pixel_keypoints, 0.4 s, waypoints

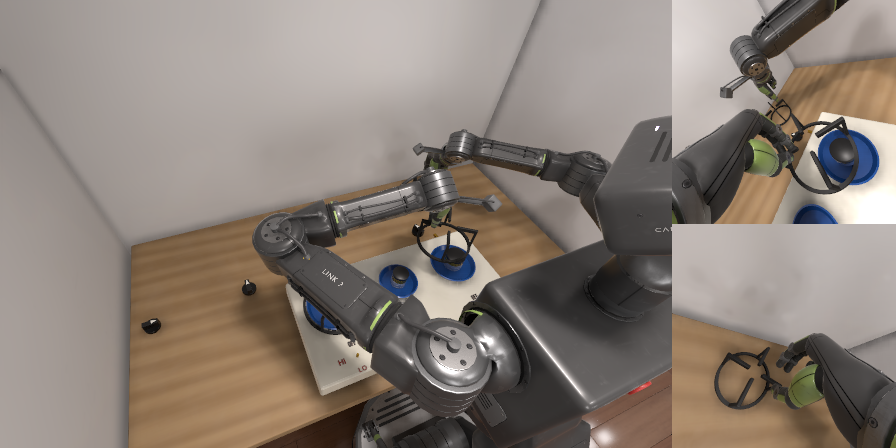R 304 -149 1087, -3 67 74, 2 -74 67, 26, tips 15 26 124, 24 67 126, 6 67 125, -10 40 66, -22 39 60. L 241 -8 819, 6 65 76, -30 74 -61, 0, tips 15 -40 124, 24 -54 126, 6 -53 125, -10 -42 56, -22 -42 51. Base. Camera 799, 3 -67 -74

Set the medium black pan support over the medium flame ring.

R602384500593439497591422503t500499500i500501500m500501500r500500500l501500500 L621462523611518519613509518t507456471i494525486m498522487r500500500l500500500 B500501500
